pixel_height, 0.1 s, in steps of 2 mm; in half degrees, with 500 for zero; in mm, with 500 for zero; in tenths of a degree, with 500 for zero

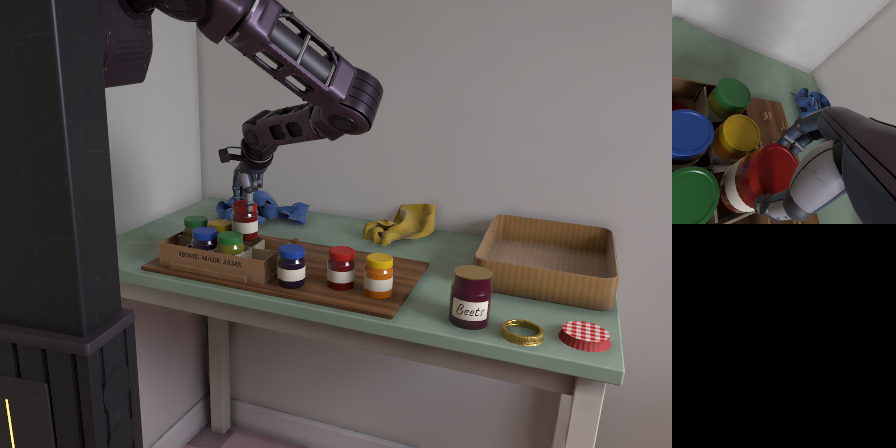R -183 374 1292, 1 100 2, -41 -1 91, 45, tips 13 9 105, 21 67 105, 5 67 106, -8 34 48, -18 34 44. Base. Camera 1315, 1 30 95, 100 -3 0

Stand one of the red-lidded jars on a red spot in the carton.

R244210464500500500485t501524495i499488498m500488497r500500500l500500500 B500500500
